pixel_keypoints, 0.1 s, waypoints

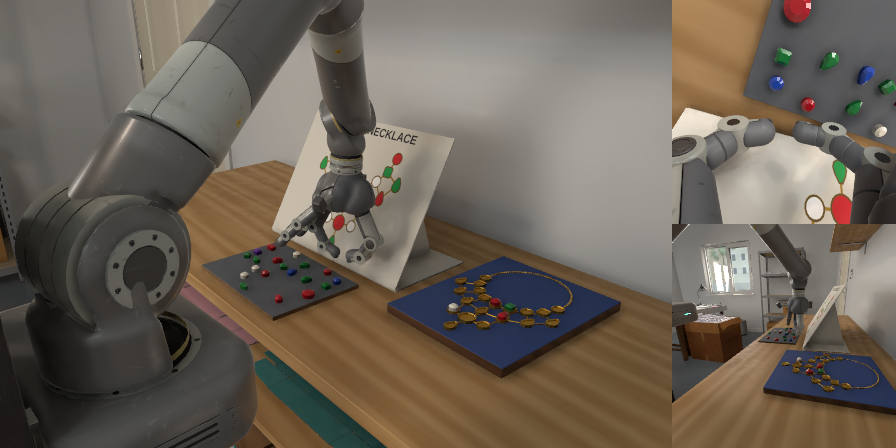R 13 64 1157, -3 92 39, -84 -24 50, 15, tips 0 -21 158, 30 124 157, 0 18 160, -30 124 157. Camera 1324, -3 -93 -36

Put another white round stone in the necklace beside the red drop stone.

R470448562475533562463527558t500499501i500500501m500500500r500500501
